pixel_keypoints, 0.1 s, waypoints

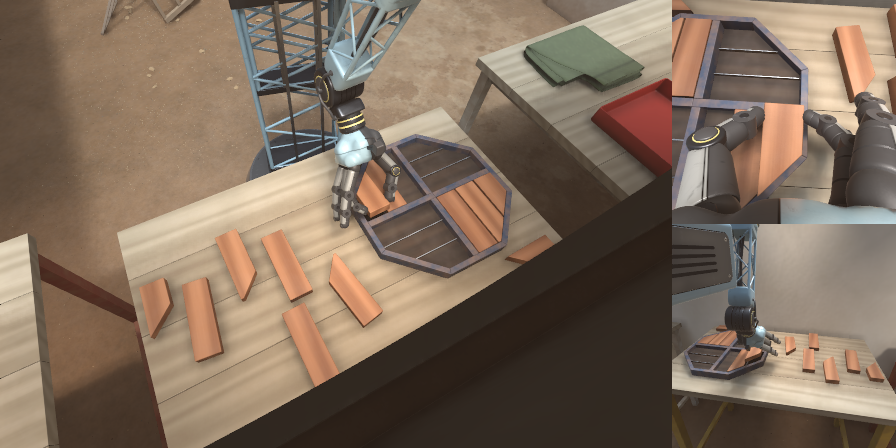R 96 -57 839, 32 87 38, -88 42 -22, 49, tips 0 -37 175, 30 100 175, 0 35 178, -30 94 177. Base. Camera 1586, 1 -48 -88

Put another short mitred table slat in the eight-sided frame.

R523394503547456501528470505t500526492i500500500m500461485r500500500 B500500499
